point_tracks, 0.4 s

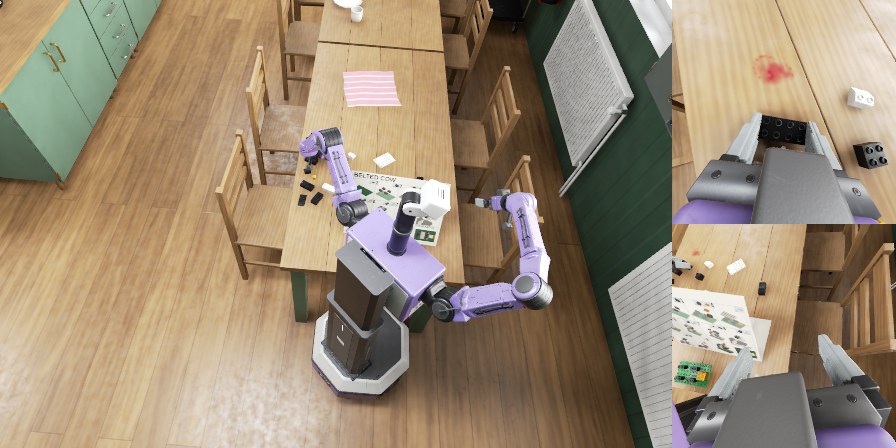R 599 -92 1690, -17 -12 98, 98 -15 15, 94. L -64 -361 2210, 31 -5 95, 85 45 -25, 62. Base. Camera 2431, 4 -55 -84
0: (506.7, 201.4, 1.572)
1: (475.9, 201.4, 1.681)
2: (503.1, 197.2, 1.698)
10: (314.0, 149.0, 2.096)
11: (329.2, 155.1, 2.200)
12: (315.5, 148.4, 2.220)
base: (0.000, 0.000, 0.000)

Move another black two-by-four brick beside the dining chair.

0: (506.7, 201.3, 1.572)
1: (476.0, 201.4, 1.681)
2: (503.2, 197.2, 1.698)
10: (314.0, 149.5, 2.099)
11: (328.5, 155.0, 2.203)
12: (316.4, 149.1, 2.222)
